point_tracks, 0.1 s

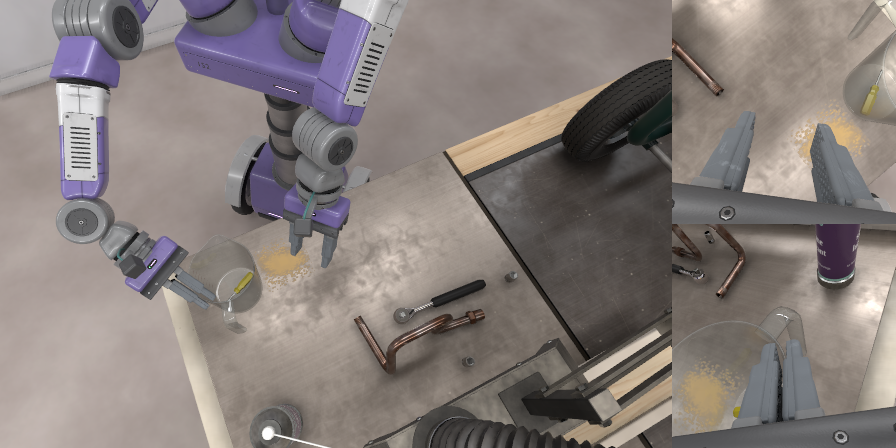R -231 131 692, 70 62 36, -54 79 -29, 7. L -43 49 691, -12 75 65, -91 -34 22, 48. Camera 830, 0 -40 -91
0: (144.0, 257.3, 0.649)
1: (208.6, 290.9, 0.696)
2: (198.6, 303.9, 0.688)
10: (317.1, 197.0, 0.613)
11: (293.4, 244.2, 0.699)
12: (328.5, 258.1, 0.684)

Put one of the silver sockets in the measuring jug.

0: (143.8, 257.4, 0.650)
1: (207.2, 292.5, 0.695)
2: (199.9, 302.1, 0.689)
10: (341.6, 196.1, 0.629)
11: (315.3, 245.8, 0.709)
12: (351.1, 257.8, 0.695)
